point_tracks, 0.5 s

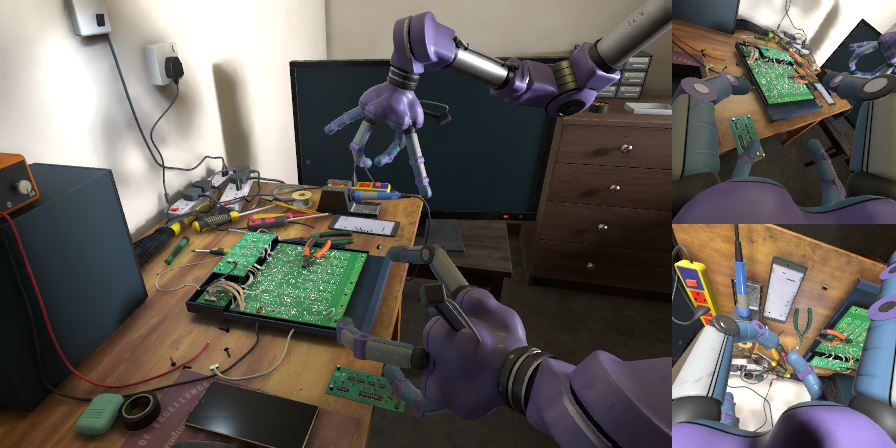R 77 -128 956, -28 82 50, -69 19 -70, 22, tips 0 -23 163, 146 0 158, 0 19 163, -145 0 158. L 79 122 561, -50 -11 86, 3 -99 -11, 135, tips 0 82 179, 73 0 179, 0 -72 179, -73 0 179. Camera 506, -3 -88 -48
0: (389.2, 112.8, 0.896)
1: (376.3, 163.7, 0.971)
2: (364.1, 165.5, 0.941)
3: (0.000, -0.023, 0.163)
4: (0.146, 0.000, 0.158)
5: (0.000, 0.019, 0.163)
6: (-0.145, 0.000, 0.158)
10: (467.3, 351.3, 0.458)
11: (398.7, 258.4, 0.553)
12: (393.7, 375.3, 0.570)
13: (0.000, 0.082, 0.179)
14: (0.073, 0.000, 0.179)
15: (0.000, -0.072, 0.179)
16: (-0.073, 0.000, 0.179)

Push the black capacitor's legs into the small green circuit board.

0: (392.5, 122.5, 0.891)
1: (374.3, 172.8, 0.961)
2: (368.0, 175.9, 0.930)
3: (0.000, -0.018, 0.162)
4: (0.145, 0.000, 0.159)
5: (0.000, 0.015, 0.160)
6: (-0.144, 0.000, 0.159)
10: (493.2, 368.2, 0.459)
11: (415.4, 288.6, 0.552)
12: (406.7, 377.3, 0.560)
13: (0.000, 0.063, 0.179)
14: (0.050, 0.000, 0.179)
15: (0.000, -0.050, 0.179)
16: (-0.050, 0.000, 0.179)
